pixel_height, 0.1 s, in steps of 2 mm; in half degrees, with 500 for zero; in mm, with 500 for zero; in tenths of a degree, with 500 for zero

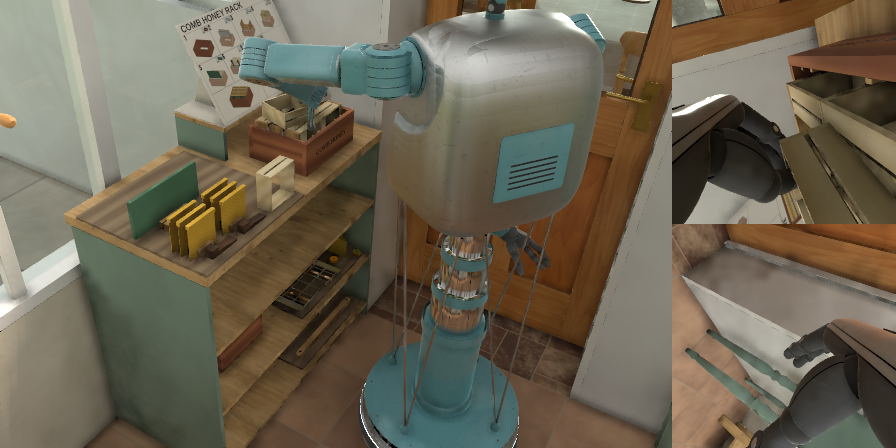R 595 1214 1500, 40 52 -75, 76 27 59, 96, tips 15 -12 123, 21 106 124, 4 106 125. L -66 858 1811, -56 51 65, -76 1 -66, 0, tips 15 -39 124, 24 -53 125, 6 -53 125. Base. Camera 1822, 2 58 81, 100 -3 0

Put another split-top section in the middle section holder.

L304099482t501488496i498507498m500505498 B500500500
